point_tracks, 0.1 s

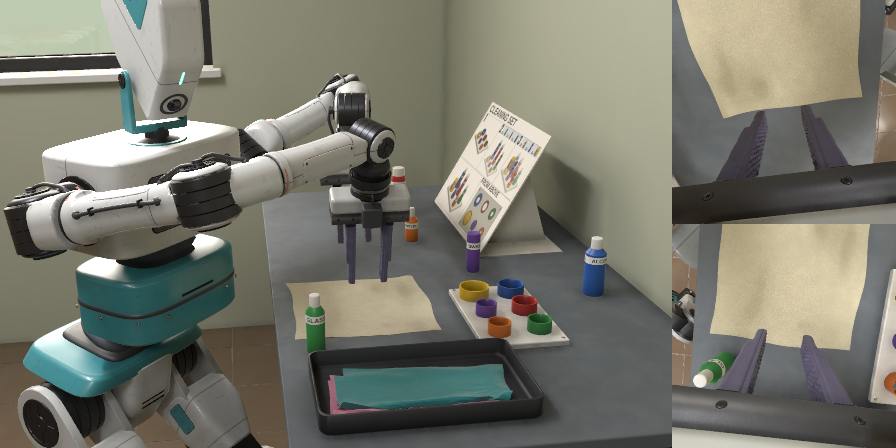R 55 87 1445, 0 84 53, 100 -5 8, 44. L 36 22 1645, 3 91 42, -100 6 -7, 43. Base. Camera 654, -2 -95 -32
0: (368.0, 214.3, 1.381)
1: (348.0, 273.7, 1.442)
2: (384.6, 271.8, 1.448)
10: (352.1, 177.8, 1.595)
11: (337.2, 235.0, 1.643)
12: (369.0, 233.0, 1.648)
base: (0.000, 0.000, 0.000)

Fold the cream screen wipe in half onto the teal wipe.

0: (368.7, 214.0, 1.384)
1: (348.6, 273.2, 1.446)
2: (385.0, 270.9, 1.452)
10: (351.0, 176.8, 1.599)
11: (335.5, 233.5, 1.648)
12: (367.0, 231.7, 1.653)
